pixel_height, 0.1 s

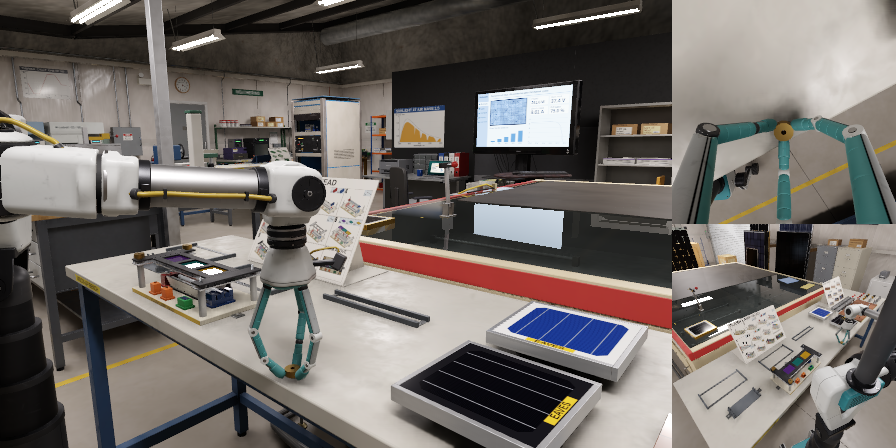R -76 357 680, 0 100 0, -25 0 -97, 20, tips 0 -17 198, 14 8 199, -15 8 199. Base. Camera 374, 0 18 98, 100 2 0

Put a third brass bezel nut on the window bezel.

R287344048500480500485t500507498i492495497m508495497 B500500500
